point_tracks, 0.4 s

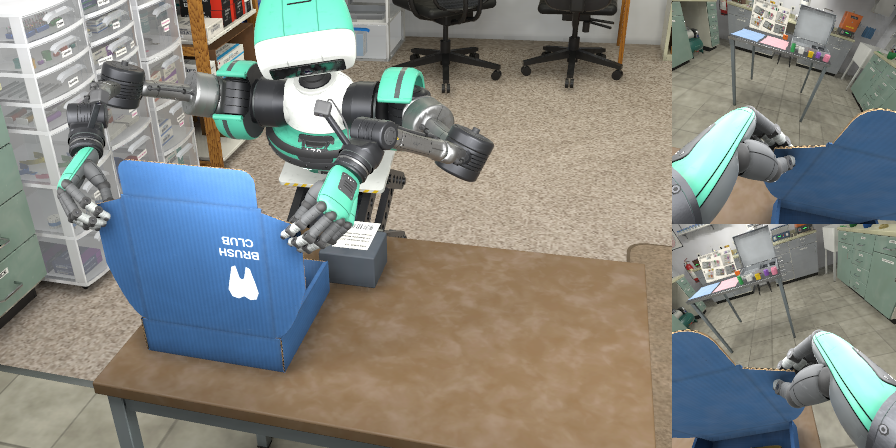R -401 -16 1370, 63 77 -13, -64 42 -65, 0, tips 15 38 124, 21 51 125, 3 54 125, -13 59 121, -27 50 109. L -74 15 1272, -72 65 25, -13 -48 87, 0, tips 15 -38 125, 21 -51 125, 4 -54 125, -13 -59 122, -28 -51 109. Base. Camera 926, -5 -87 -49
0: (63.7, 161.3, 1.385)
1: (108.9, 211.3, 1.376)
2: (99.4, 216.0, 1.363)
3: (0.015, 0.038, 0.124)
4: (0.021, 0.051, 0.125)
5: (0.003, 0.054, 0.125)
6: (-0.013, 0.059, 0.121)
7: (-0.027, 0.050, 0.109)
10: (343.0, 183.3, 1.242)
11: (288.6, 229.3, 1.280)
12: (289.6, 235.4, 1.263)
13: (0.015, -0.038, 0.125)
14: (0.021, -0.051, 0.125)
15: (0.004, -0.054, 0.125)
16: (-0.013, -0.059, 0.122)
17: (-0.028, -0.051, 0.109)
base: (0.000, 0.000, 0.000)

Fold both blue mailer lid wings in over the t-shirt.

0: (77.5, 156.0, 1.402)
1: (115.8, 208.7, 1.384)
2: (105.5, 212.8, 1.373)
3: (0.016, 0.046, 0.121)
4: (0.021, 0.047, 0.124)
5: (0.004, 0.051, 0.124)
6: (-0.013, 0.058, 0.121)
10: (340.8, 176.7, 1.265)
11: (287.5, 225.9, 1.292)
12: (290.3, 231.6, 1.275)
13: (0.016, -0.047, 0.122)
14: (0.021, -0.048, 0.124)
15: (0.004, -0.051, 0.124)
16: (-0.012, -0.056, 0.121)
